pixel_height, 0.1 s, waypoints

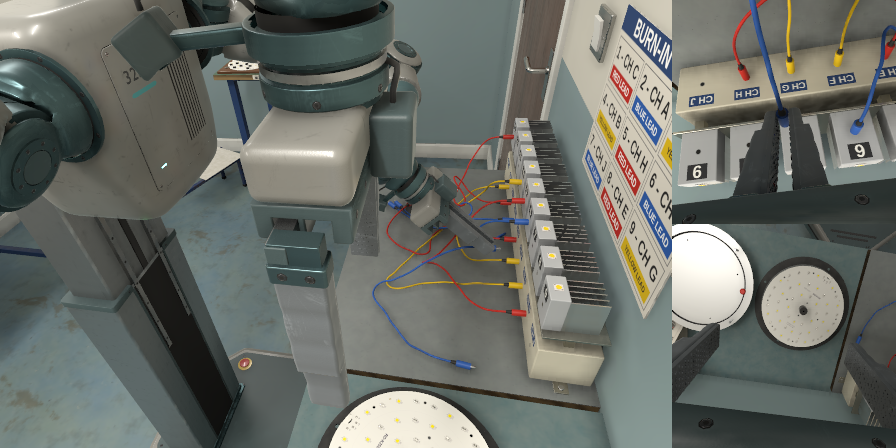R -13 247 214, 0 100 0, 21 0 98, 128. L 229 561 611, 71 68 -17, 23 0 97, 11. Base. Camera 720, -6 62 78, 100 9 0

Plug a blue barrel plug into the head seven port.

R349303473500500500500 L494236166500499498489 B500500500
